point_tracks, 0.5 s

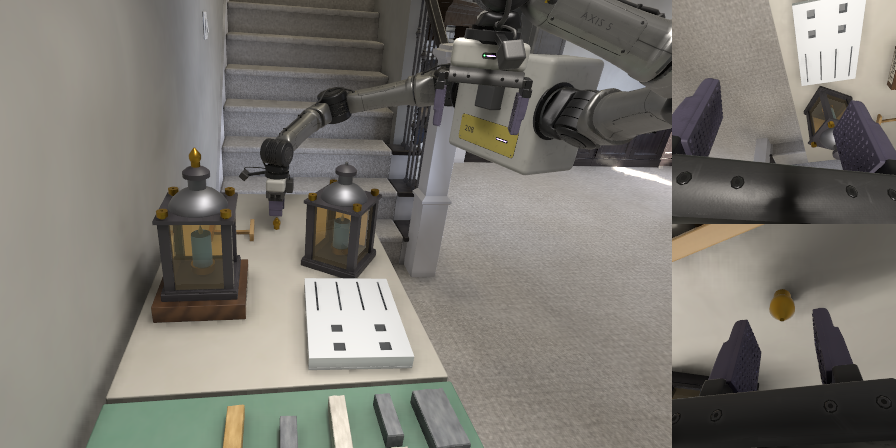R -178 -47 1316, -6 90 43, 0 -43 90, 46. L 199 -149 621, -6 90 43, -96 -17 21, 94. Base. Camera 603, 7 -90 -43
0: (276.0, 169.3, 1.264)
1: (274.6, 211.7, 1.287)
2: (277.2, 203.0, 1.346)
10: (493.2, 26.1, 0.569)
11: (434.2, 113.9, 0.633)
12: (516.8, 123.3, 0.610)
base: (0.000, 0.000, 0.000)

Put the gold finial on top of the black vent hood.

0: (276.0, 174.5, 1.270)
1: (274.6, 216.1, 1.295)
2: (276.9, 208.2, 1.348)
10: (493.0, 25.8, 0.569)
11: (433.9, 113.6, 0.633)
12: (516.6, 123.0, 0.609)
